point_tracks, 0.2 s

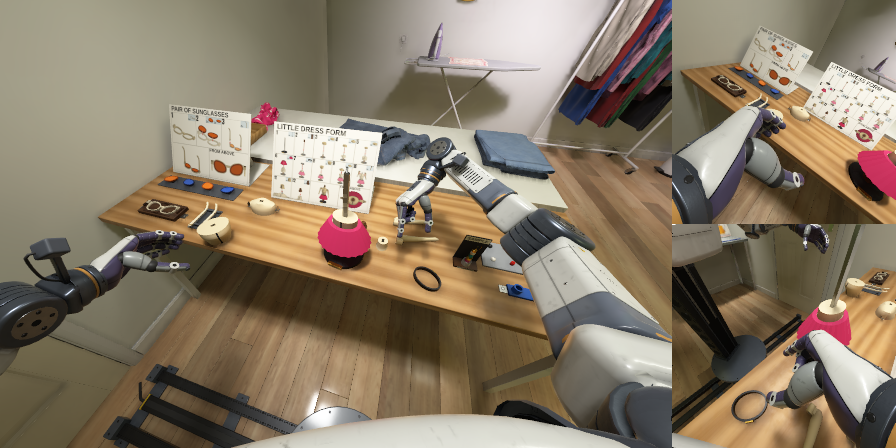R 220 17 627, 13 98 16, -98 15 -9, 43, tips 15 9 125, 15 91 128, 6 44 72, -10 40 63, -21 39 57. L -349 62 499, 69 8 72, 54 60 -59, 78, tips 15 0 125, 21 -93 125, 4 -93 125, -12 -94 122, -27 -95 107. Base. Head -8 46. Camera 613, 0 -70 -72
0: (410.3, 185.8, 0.607)
1: (424.2, 227.3, 0.630)
2: (402.8, 230.6, 0.624)
3: (0.015, 0.009, 0.125)
4: (0.015, 0.091, 0.128)
5: (0.006, 0.044, 0.072)
6: (-0.010, 0.040, 0.063)
7: (-0.021, 0.039, 0.057)
10: (101.0, 251.4, 0.413)
11: (181.7, 266.6, 0.471)
12: (175.8, 236.8, 0.528)
13: (0.015, 0.000, 0.125)
14: (0.021, -0.093, 0.125)
15: (0.004, -0.093, 0.125)
16: (-0.012, -0.094, 0.122)
17: (-0.027, -0.095, 0.107)
base: (0.000, 0.000, 0.000)
head: (-0.141, 0.799)

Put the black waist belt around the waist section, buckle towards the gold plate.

0: (414.4, 195.4, 0.597)
1: (429.7, 234.1, 0.634)
2: (407.8, 240.7, 0.620)
3: (0.015, -0.002, 0.124)
4: (0.015, 0.098, 0.126)
5: (0.006, 0.044, 0.075)
6: (-0.010, 0.040, 0.066)
7: (-0.021, 0.039, 0.059)
10: (101.2, 251.4, 0.413)
11: (181.8, 266.5, 0.471)
12: (175.9, 236.8, 0.529)
13: (0.015, 0.000, 0.124)
16: (-0.013, -0.094, 0.122)
